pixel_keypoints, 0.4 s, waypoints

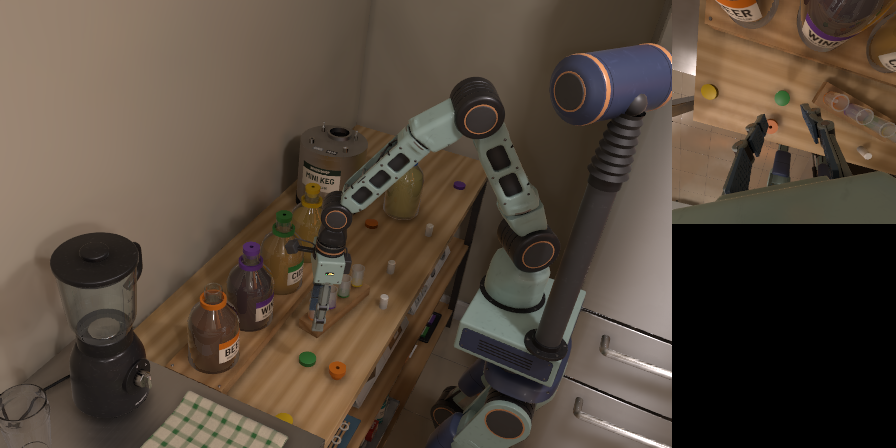R -44 203 1597, -17 82 55, -11 -57 82, 60. Base. Camera 1219, 9 -82 -56

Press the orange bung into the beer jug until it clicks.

R514625499507703499500666498 B500500500
